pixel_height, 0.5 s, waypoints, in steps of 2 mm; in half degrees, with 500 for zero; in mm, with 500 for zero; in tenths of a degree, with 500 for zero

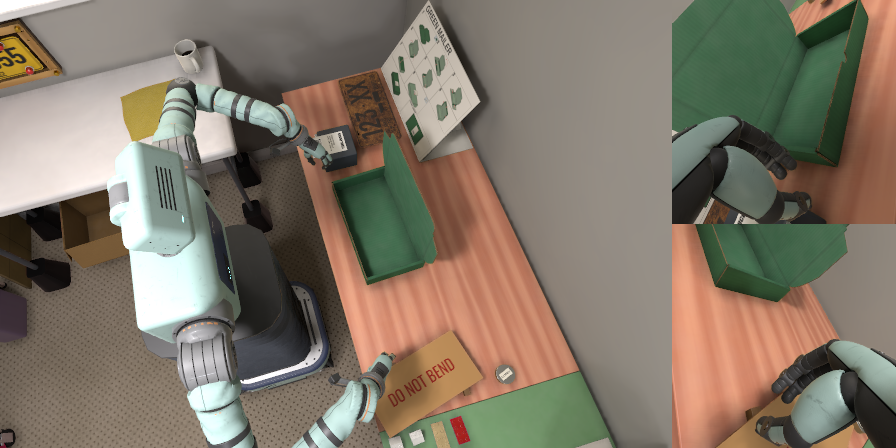R 50 1238 117, 1 100 2, 63 -2 77, 24, tips 13 21 104, 18 58 105, 3 58 105. L -118 1230 725, 4 100 -1, -94 4 33, 23, tips 12 -22 104, 17 -57 106, 4 -58 105. Base. Camera 2202, -5 92 39, 100 5 0

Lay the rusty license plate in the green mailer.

R378363483499500500499t500500500i500500500m500500500 L318162485499500500501t500500500i500500500m500500500 B513562501
